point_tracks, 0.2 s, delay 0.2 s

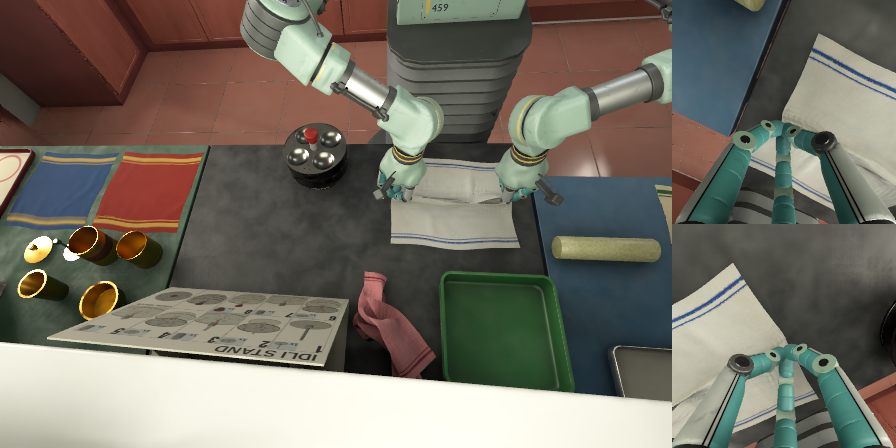R 140 -74 813, 1 43 90, -39 -83 39, 0, tips 0 -5 146, 7 3 148, -3 5 144. L 390 -64 776, 23 44 87, -59 77 -24, 0, tips 0 4 147, 6 -3 149, -9 -6 148. Base. Camera 751, -12 -44 -89
0: (403.5, 161.3, 0.704)
1: (396.7, 194.8, 0.809)
2: (392.7, 188.0, 0.817)
3: (0.000, -0.005, 0.146)
4: (0.007, 0.003, 0.148)
5: (-0.003, 0.005, 0.144)
10: (522.6, 162.6, 0.672)
11: (507.5, 197.9, 0.773)
12: (511.7, 191.2, 0.778)
13: (0.000, 0.004, 0.147)
14: (0.006, -0.003, 0.149)
15: (-0.009, -0.006, 0.148)
base: (0.000, 0.000, 0.000)

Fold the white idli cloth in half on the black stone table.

0: (406.6, 162.0, 0.627)
1: (404.8, 203.8, 0.726)
2: (394.3, 187.3, 0.744)
3: (0.000, 0.015, 0.133)
4: (-0.022, -0.013, 0.124)
5: (0.018, -0.010, 0.127)
10: (544.8, 163.2, 0.593)
11: (521.1, 202.7, 0.696)
12: (525.7, 194.3, 0.702)
13: (0.000, -0.008, 0.141)
14: (-0.010, 0.006, 0.138)
15: (0.006, 0.003, 0.139)
